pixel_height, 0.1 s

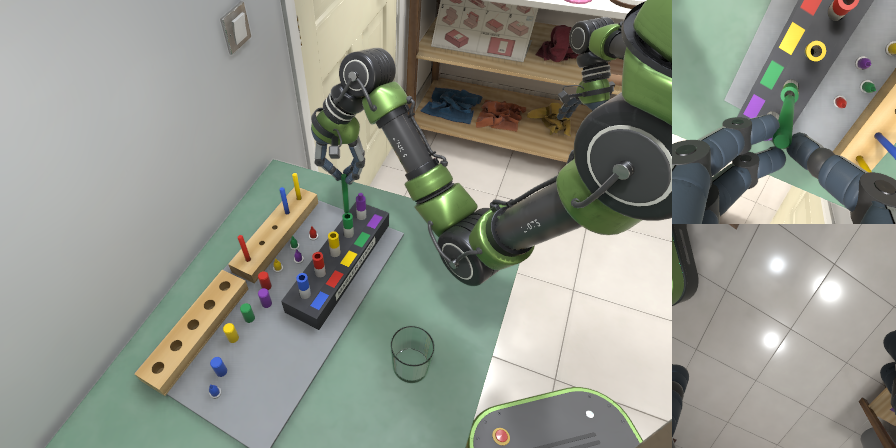R 565 854 1002, 0 100 0, -21 0 98, 126, tips 0 -75 146, 12 74 147, -12 74 147. L -38 694 724, 6 100 -5, -99 7 11, 2, tips 0 10 145, 12 -12 148, -12 -5 146. Base. Camera 935, -6 76 65, 100 8 0

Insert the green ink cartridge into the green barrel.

R579129082 L342173239500500500498t500497499i500507498m500500500 B500500500
